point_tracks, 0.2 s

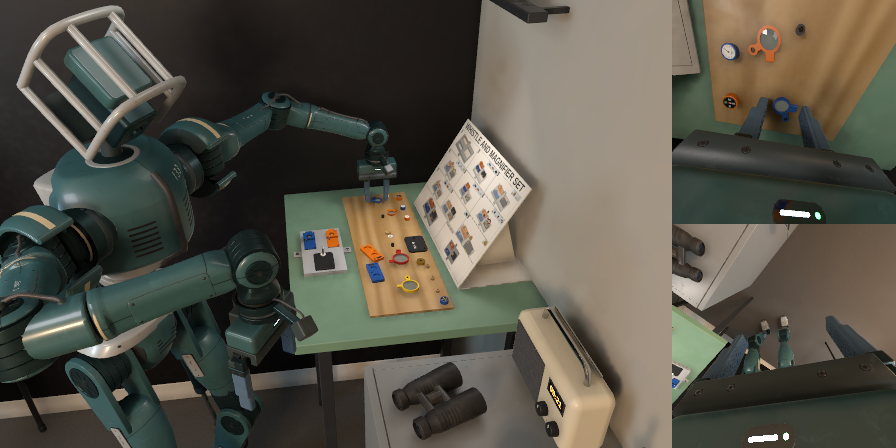R -100 221 861, 4 84 54, -43 50 -75, 110. L 124 -83 1754, 4 84 54, -99 9 -7, 45. Base. Camera 904, -4 -84 -54
0: (259.4, 309.5, 0.797)
1: (289.6, 342.2, 0.910)
2: (244.6, 402.5, 0.813)
10: (375.6, 160.4, 1.690)
11: (365.1, 196.8, 1.752)
12: (386.1, 194.9, 1.757)
base: (0.000, 0.000, 0.000)

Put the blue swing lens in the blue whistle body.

10: (375.2, 160.4, 1.689)
11: (367.7, 196.5, 1.753)
12: (383.4, 195.0, 1.756)
